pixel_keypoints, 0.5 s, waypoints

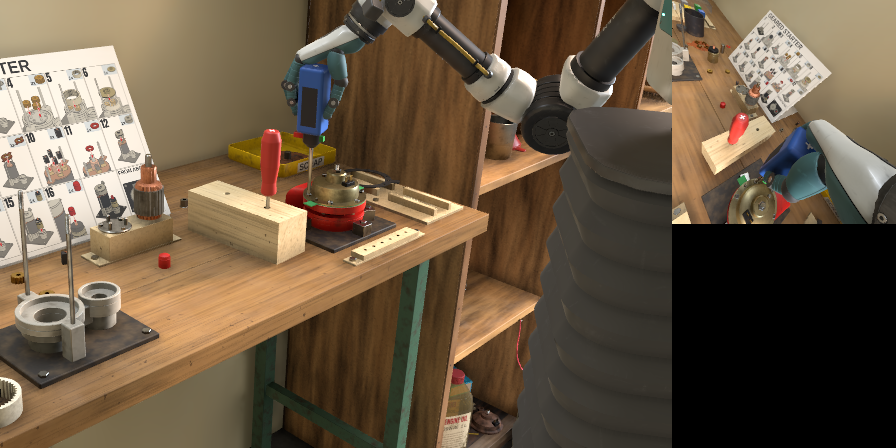R -34 -185 1352, -10 95 30, -98 -14 13, 34, tips 26 25 124, 19 76 125, 3 74 125, -13 70 122, -28 72 109. Base. Camera 557, 7 -92 -38

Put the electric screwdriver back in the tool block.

R486209499492325500468322498t499532488i500480495m501492498r500497499l500500500 B501500500
